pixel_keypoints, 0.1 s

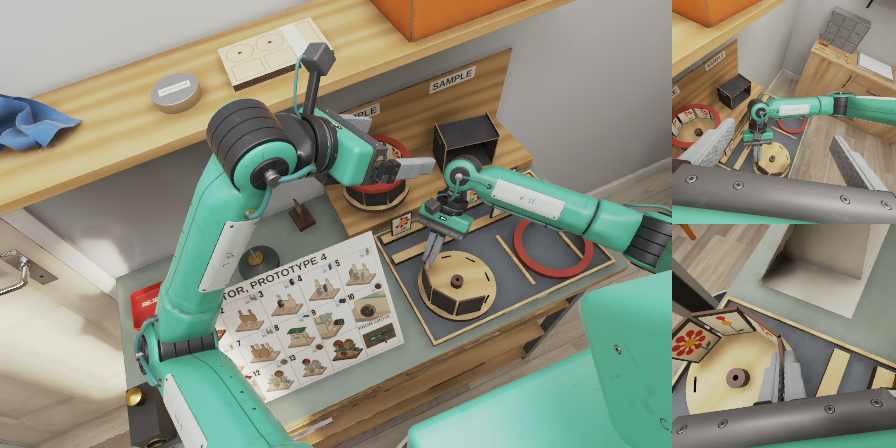R 216 75 967, -25 88 41, -83 -41 38, 3. L 73 -105 548, 75 -14 65, 60 56 -57, 110. Base. Camera 958, -13 -55 -82

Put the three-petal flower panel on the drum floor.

R602481499592555496586552493 L484382500 B500500500
